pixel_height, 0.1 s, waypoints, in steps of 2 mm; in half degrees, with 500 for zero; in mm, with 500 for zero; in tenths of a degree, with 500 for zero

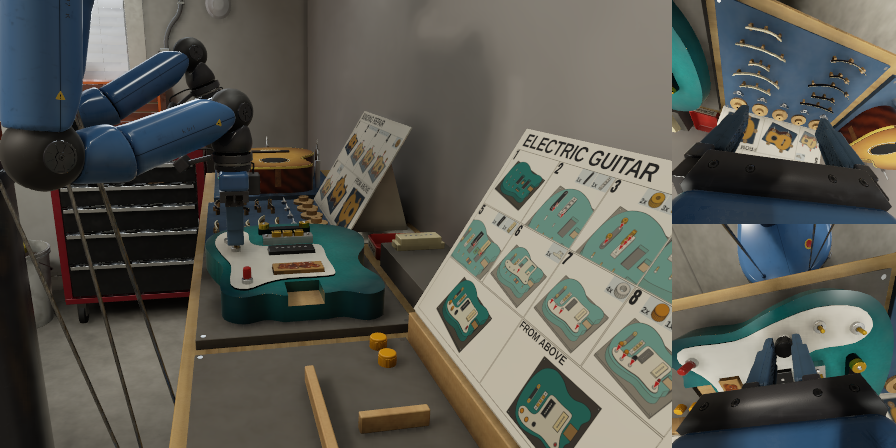R -179 305 954, 0 100 0, -19 0 98, 24. L -248 195 1315, 35 93 12, -33 0 94, 94. Base. Camera 1260, 0 28 96, 100 -1 0

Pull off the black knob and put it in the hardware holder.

R234231481500500499491 L230145532500500500500 B500500500
